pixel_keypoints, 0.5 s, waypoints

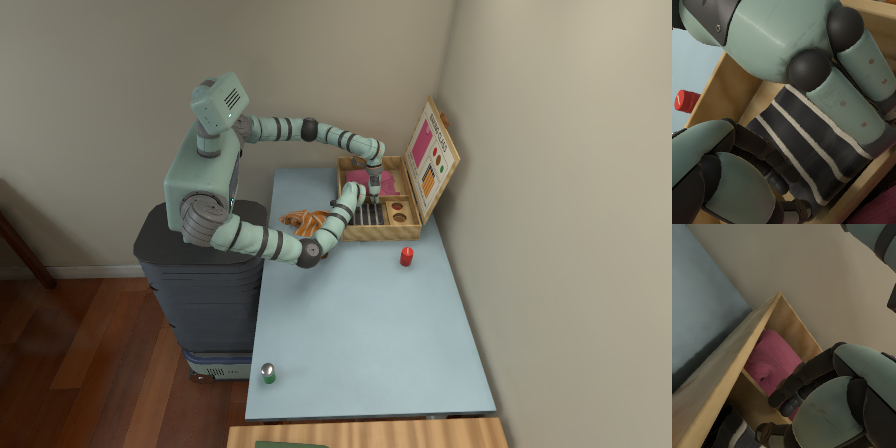R 72 -101 1510, 12 48 87, 4 -88 48, 16, tips 13 26 104, 17 53 106, 4 56 106. L 152 -101 1513, 16 47 87, -4 -88 48, 15, tips 13 -26 104, 18 -53 105, 4 -53 105. Base. Camera 1042, 2 -72 -70

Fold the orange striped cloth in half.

R516418465518458458518443466t500496501i500503500m500500500 L537419465539444466540458459t500502500i500498500m500496500 B500500500
